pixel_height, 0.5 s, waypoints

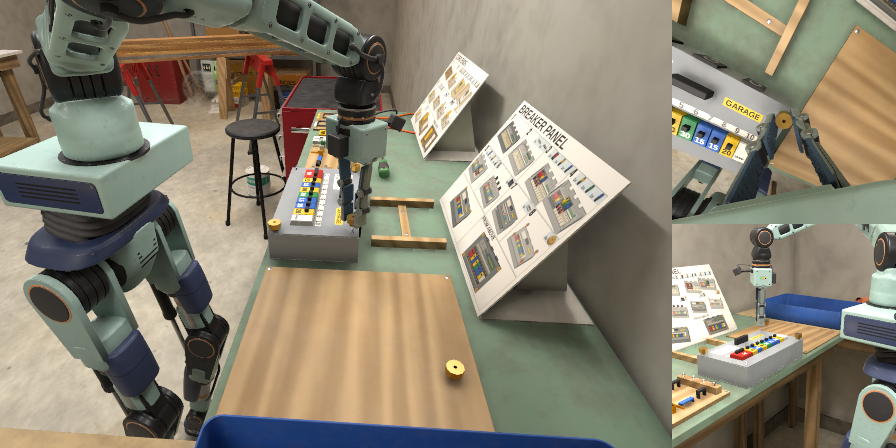R 38 381 657, 1 100 0, 65 0 -76, 24. Base. Camera 486, 1 53 85, 100 -1 0

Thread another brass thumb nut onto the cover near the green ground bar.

R352220088500500500490
